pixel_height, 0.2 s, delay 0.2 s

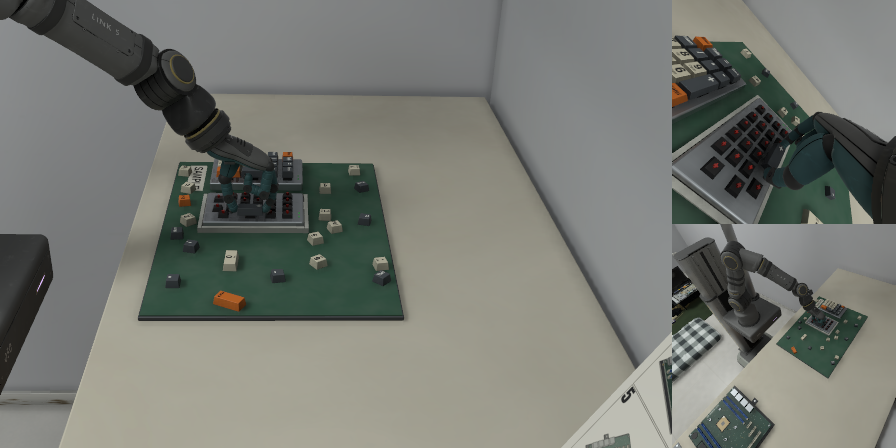R -103 568 1081, 0 100 0, 100 0 4, 21, tips 12 16 104, 12 61 105, 5 38 53. Base. Camera 607, 1 48 88, 100 -3 0

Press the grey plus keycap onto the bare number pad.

R249192059500500500505t500497500i500504500m500500501 B500500500
